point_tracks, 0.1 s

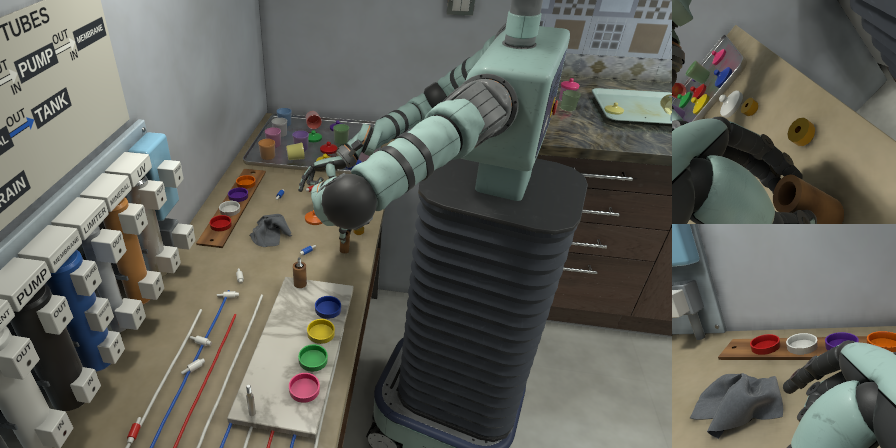R -56 -89 1443, -27 93 -24, -94 -20 28, 47, tips 13 -2 104, 13 80 105, 5 37 62. L 21 30 1352, 0 81 59, -19 57 -80, 19, tips 13 -24 104, 20 -56 105, 5 -55 104. Base. Camera 1727, 0 -81 -59
0: (326.7, 149.6, 1.471)
1: (326.0, 192.2, 1.433)
2: (302.7, 187.5, 1.452)
3: (0.013, -0.002, 0.104)
4: (0.013, 0.080, 0.105)
5: (0.005, 0.037, 0.062)
10: (343.8, 194.6, 1.282)
11: (341.9, 239.4, 1.337)
12: (344.6, 230.3, 1.368)
13: (0.013, -0.024, 0.104)
14: (0.020, -0.056, 0.105)
15: (0.005, -0.055, 0.104)
base: (0.000, 0.000, 0.000)

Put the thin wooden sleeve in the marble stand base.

0: (326.8, 149.6, 1.471)
1: (326.1, 192.2, 1.433)
2: (302.7, 187.5, 1.452)
3: (0.013, -0.001, 0.105)
4: (0.012, 0.081, 0.105)
10: (344.0, 191.6, 1.275)
11: (342.8, 234.9, 1.336)
12: (344.3, 229.4, 1.355)
13: (0.014, -0.035, 0.101)
14: (0.019, -0.049, 0.103)
15: (0.005, -0.050, 0.103)
